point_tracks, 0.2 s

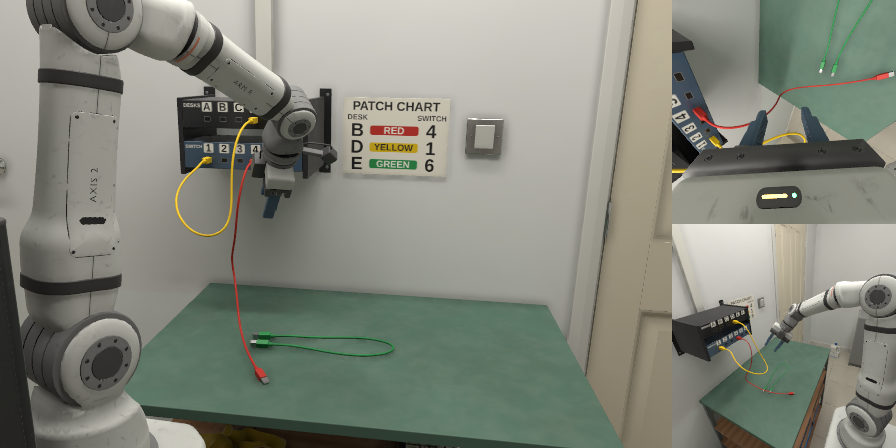R -133 -45 1106, -26 62 74, 14 78 -61, 49. Base. Camera 1380, 1 -97 -25
0: (278.6, 156.1, 1.018)
1: (265.6, 186.7, 1.127)
2: (268.0, 213.5, 1.085)
base: (0.000, 0.000, 0.000)

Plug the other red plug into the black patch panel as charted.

0: (268.6, 164.2, 1.007)
1: (263.5, 202.0, 1.113)
2: (263.9, 226.4, 1.063)
